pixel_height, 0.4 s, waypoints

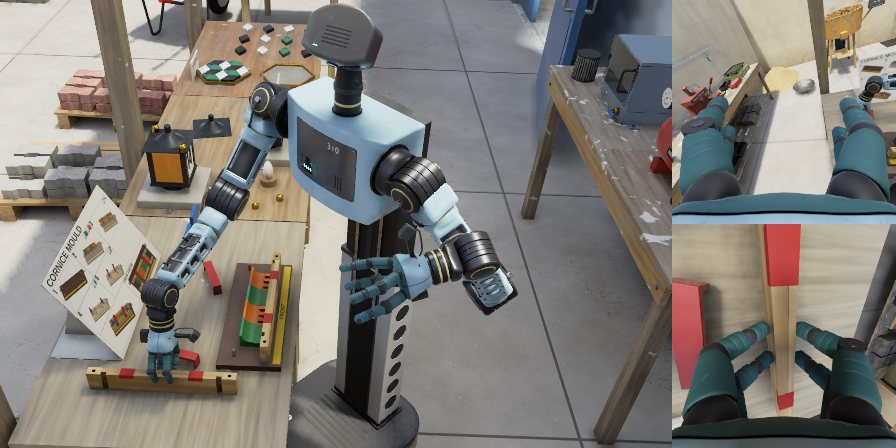R -383 1313 1054, -1 95 -31, -3 -31 -95, 23, tips 19 -22 129, 19 18 129, -19 18 129, -19 -19 129. L 56 789 821, -95 24 -19, -11 33 94, 112, tips 19 66 131, 19 -66 131, -19 -66 131, -19 66 131. Base. Camera 1368, 2 62 79, 100 -3 0

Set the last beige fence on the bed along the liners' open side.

R164374053500500500511t500496501i500508502m500509502r500493502 L353290579500500500500 B500500500
